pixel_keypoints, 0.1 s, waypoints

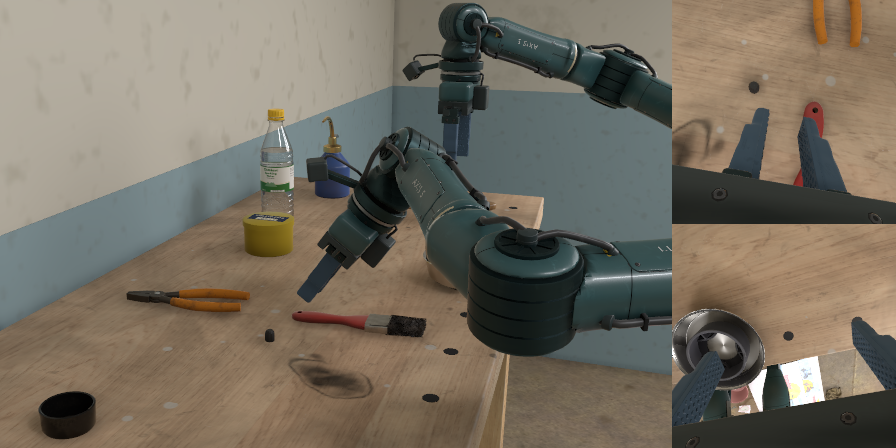R 197 -112 1227, -1 96 28, 32 -26 91, 110. L -28 78 948, -56 73 40, 32 -26 91, 27. Camera 408, 1 -96 -28

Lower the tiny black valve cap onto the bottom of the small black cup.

R622285500 L507512477458606478444626477
